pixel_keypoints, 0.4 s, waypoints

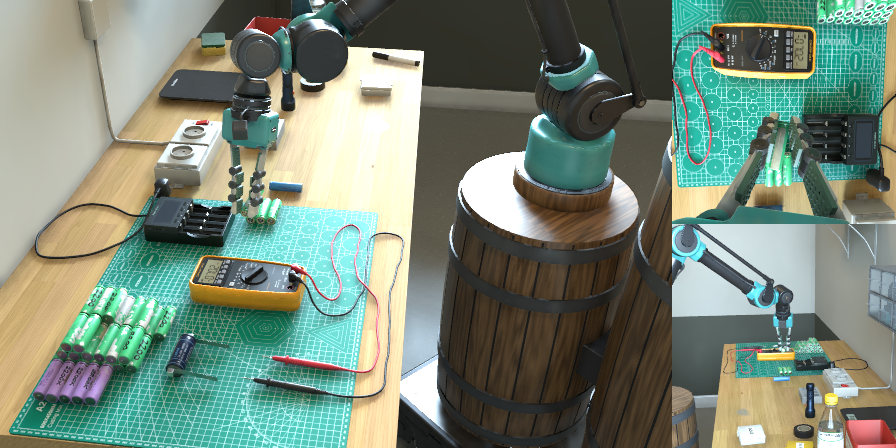R -156 -35 1324, -10 95 31, -94 -19 27, 17. Camera 813, 1 -83 -56

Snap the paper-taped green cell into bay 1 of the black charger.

R393375494376468506370460507
